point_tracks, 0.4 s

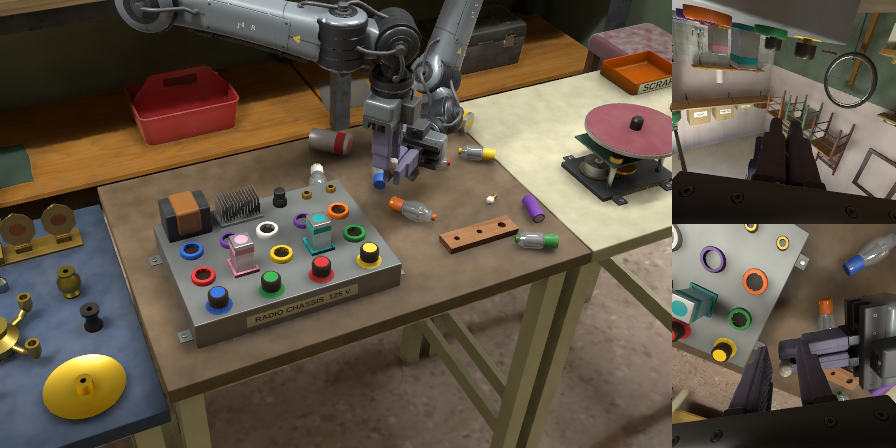R 82 -112 1235, -2 77 64, 47 -56 69, 28. L 96 -85 1255, -46 54 -70, 89 31 -35, 7. Base. Camera 880, 2 -77 -64
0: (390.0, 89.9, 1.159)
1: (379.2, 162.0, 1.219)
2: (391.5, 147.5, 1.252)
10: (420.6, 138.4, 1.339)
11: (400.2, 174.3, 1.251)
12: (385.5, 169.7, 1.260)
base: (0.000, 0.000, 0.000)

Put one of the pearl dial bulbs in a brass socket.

0: (398.4, 93.2, 1.156)
1: (390.9, 160.9, 1.226)
2: (396.0, 154.8, 1.240)
10: (420.8, 138.3, 1.339)
11: (398.7, 173.8, 1.252)
12: (387.5, 170.3, 1.259)
